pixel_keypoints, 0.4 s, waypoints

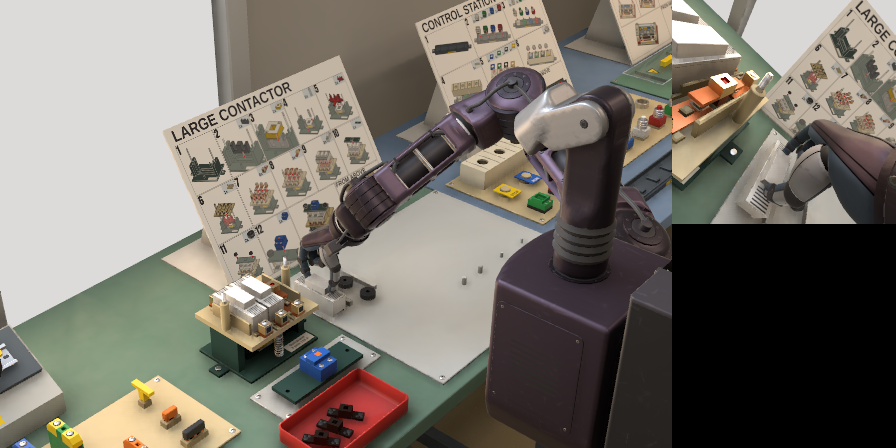R -26 90 1643, 1 86 52, -74 -34 58, 24, tips 12 14 104, 13 65 105, 6 37 55, -8 33 50, -18 33 45. Base. Camera 979, -1 -85 -52

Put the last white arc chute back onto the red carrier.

R480452486489555489475546484t501519496i502481496m500501498r499501498l500501499 B500500500
